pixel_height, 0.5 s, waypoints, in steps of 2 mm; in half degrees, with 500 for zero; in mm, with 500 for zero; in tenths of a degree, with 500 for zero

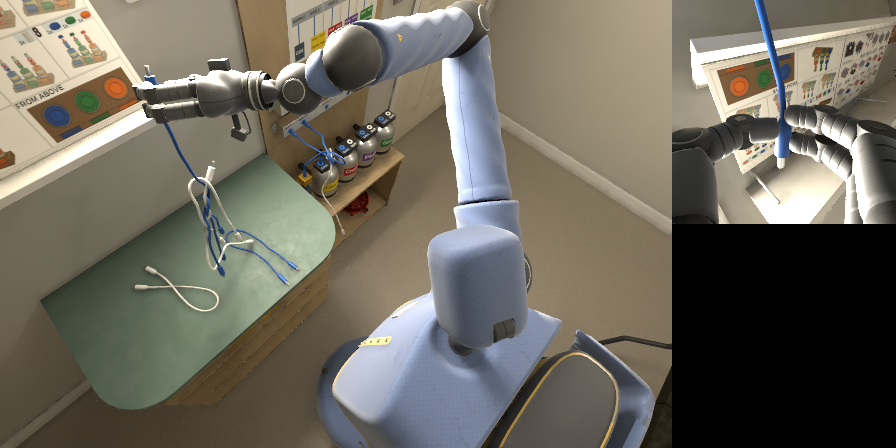R -298 416 472, -98 18 10, -17 -41 -90, 5, tips 0 -15 158, 15 9 160, -15 15 161. Base. Camera 1950, 4 88 48, 100 -5 0

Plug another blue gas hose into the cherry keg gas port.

R140100768503500498495t500517490i500486491m500484492 B500500500
